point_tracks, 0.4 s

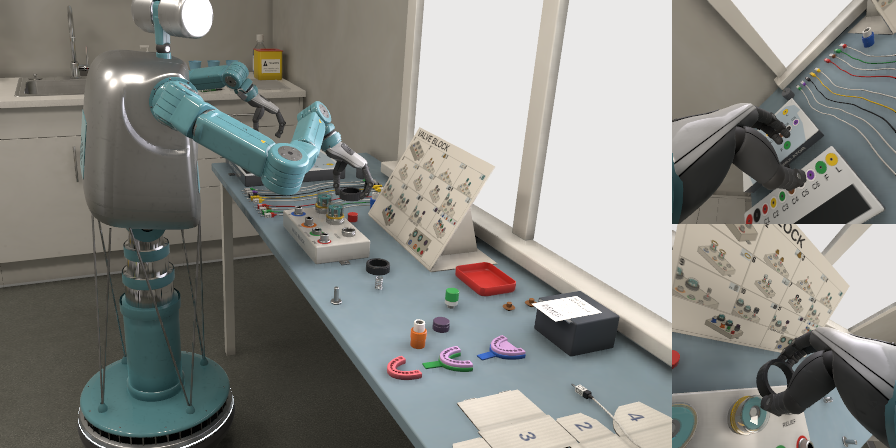R 42 -85 1831, -3 93 36, 96 13 -25, 52, tips 15 10 124, 24 76 125, 7 77 125. L -228 -302 2296, -4 93 36, -93 10 -36, 54, tips 15 -12 124, 24 -81 125, 6 -81 125. Base. Camera 716, 3 -93 -36
0: (352.5, 147.5, 1.788)
1: (337.9, 189.6, 1.840)
2: (363.9, 192.6, 1.822)
3: (0.015, 0.010, 0.124)
4: (0.024, 0.076, 0.125)
5: (0.007, 0.077, 0.125)
10: (267.1, 97.2, 2.253)
11: (256.5, 133.6, 2.283)
12: (277.7, 132.4, 2.309)
13: (0.015, -0.012, 0.124)
14: (0.024, -0.081, 0.125)
15: (0.006, -0.081, 0.125)
base: (0.000, 0.000, 0.000)

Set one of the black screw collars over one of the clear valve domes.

0: (329.9, 136.3, 1.851)
1: (318.4, 178.3, 1.895)
2: (339.1, 179.0, 1.894)
3: (0.016, 0.031, 0.122)
4: (0.023, 0.066, 0.123)
5: (0.007, 0.066, 0.122)
10: (267.1, 97.3, 2.253)
11: (256.5, 133.6, 2.283)
12: (277.7, 132.4, 2.310)
